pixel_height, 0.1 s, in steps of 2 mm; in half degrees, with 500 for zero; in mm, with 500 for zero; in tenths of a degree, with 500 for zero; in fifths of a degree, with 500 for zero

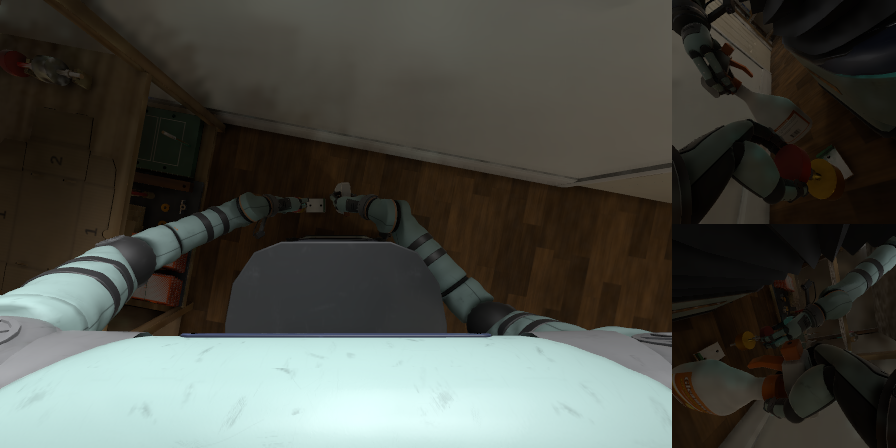R 27 745 72, -4 90 43, -100 -3 -2, 25, tips 13 20 104, 19 58 106, 4 56 105. L -134 837 50, 1 100 9, -98 3 -20, 44, tips 13 -11 104, 17 -68 105, 4 -68 105. Base. Head 0 62. Camera 1034, 0 100 -1, 100 0 0

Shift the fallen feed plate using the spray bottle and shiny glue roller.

R340200140500499502485t502532487i498478492m500488494 L295205092501499501485t503463488i499523495m501514496 B500500500
